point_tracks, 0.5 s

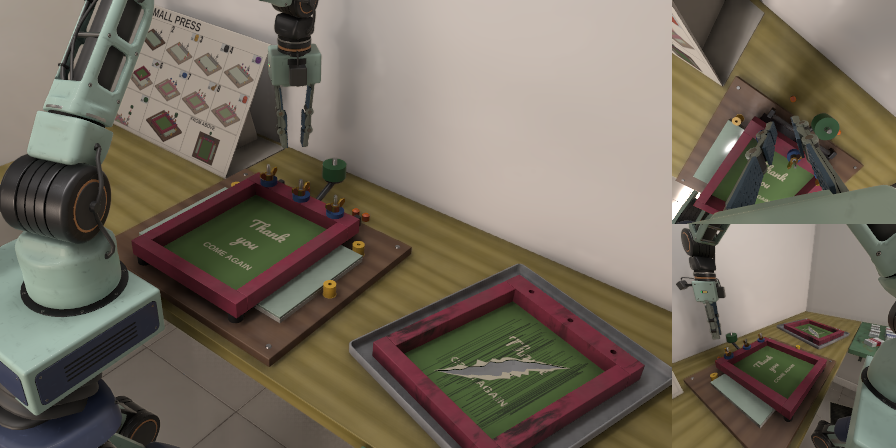R -85 -180 1449, -3 83 56, 98 -9 19, 28. Base. Camera 1621, 3 -83 -56
0: (293.4, 79.1, 1.382)
1: (281.5, 135.4, 1.445)
2: (305.0, 133.9, 1.454)
base: (0.000, 0.000, 0.000)

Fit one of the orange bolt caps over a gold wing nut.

0: (303.9, 89.1, 1.415)
1: (295.6, 146.8, 1.467)
2: (311.4, 138.9, 1.498)
